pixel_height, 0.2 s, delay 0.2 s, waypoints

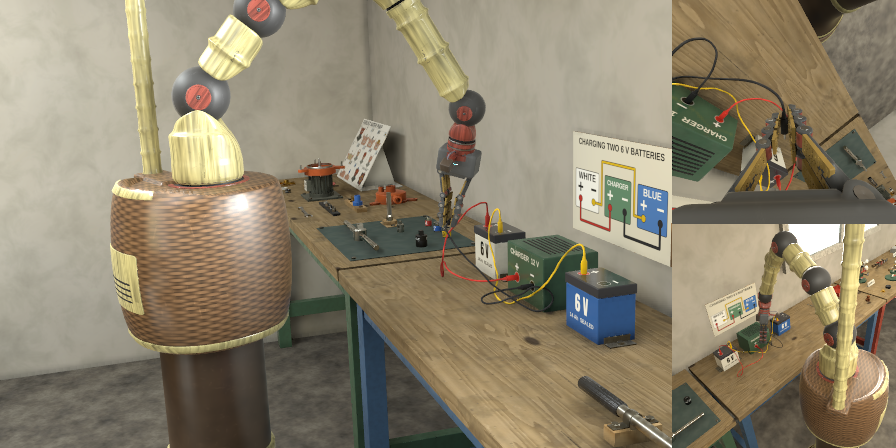R 247 436 1926, -14 96 26, -88 -24 42, 11. Base. Camera 643, -1 22 98, 100 6 0

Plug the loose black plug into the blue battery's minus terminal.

R459202248507544513489 B500499500
